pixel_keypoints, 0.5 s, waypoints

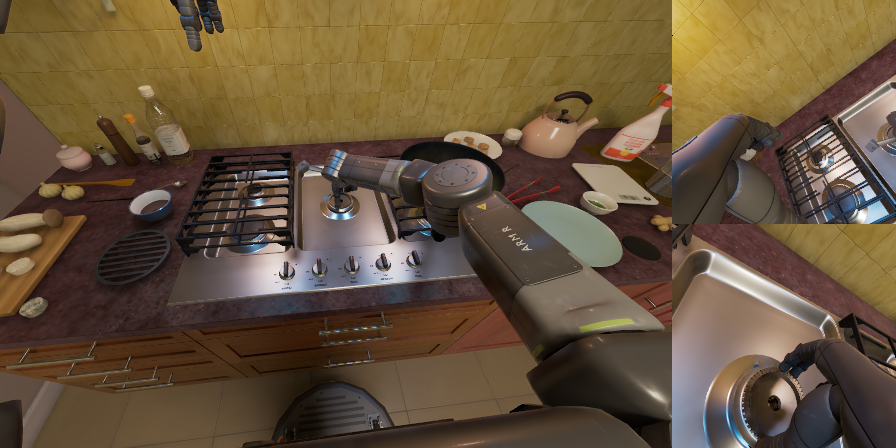R 16 -89 817, 0 67 74, 24 -72 65, 75, tips 15 0 125, 24 90 126, 6 90 126, -10 43 56, -22 42 51. L -191 -283 352, 0 67 74, 10 74 -66, 96, tips 15 12 123, 21 -106 124, 4 -106 125, -13 -107 122, -28 -104 102. Base. Head -6 48. Camera 559, 0 -67 -75

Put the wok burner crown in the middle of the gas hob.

R504420508500475513506452501t501524500i499488500m500488499r500500501l500500500 L324085499358225499378200499 B500500500
